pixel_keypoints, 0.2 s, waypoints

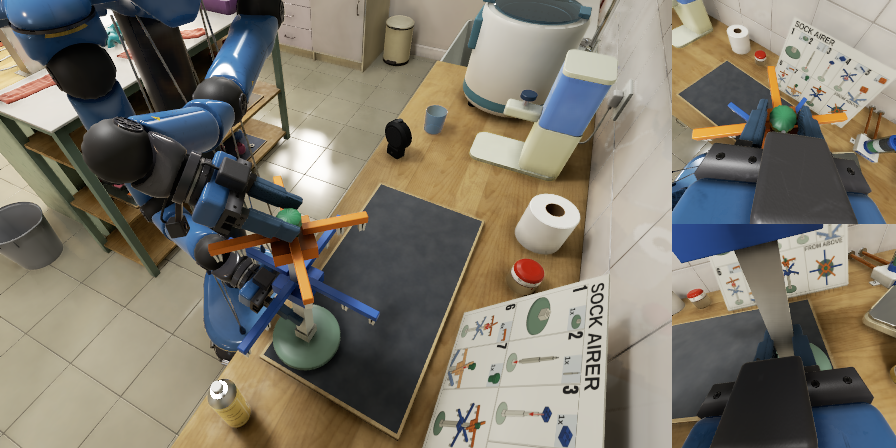R -69 178 752, 84 54 -10, -49 67 -56, 26. L -65 -10 527, 85 34 40, -1 77 -64, 45. Base. Camera 1832, 0 -65 -76

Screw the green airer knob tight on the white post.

R417581501469619496461639505 L371441500452509511455471492 B500500500
